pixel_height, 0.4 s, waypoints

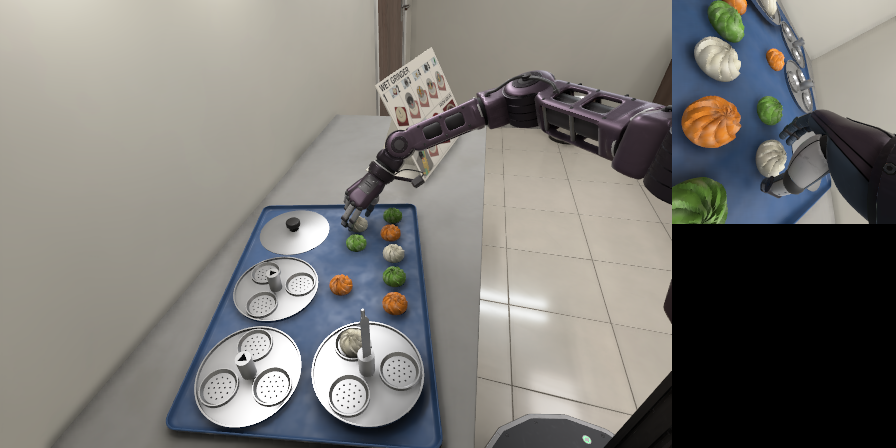R 6 525 696, -26 94 21, -71 -4 -70, 55, tips 13 5 105, 20 73 106, 5 73 106, -8 34 56, -18 33 50. Base. Camera 555, -6 61 79, 100 9 0

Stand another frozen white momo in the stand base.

R358221021500500500470t500512500i500488500m500487500r500500500l500500500 B500500500
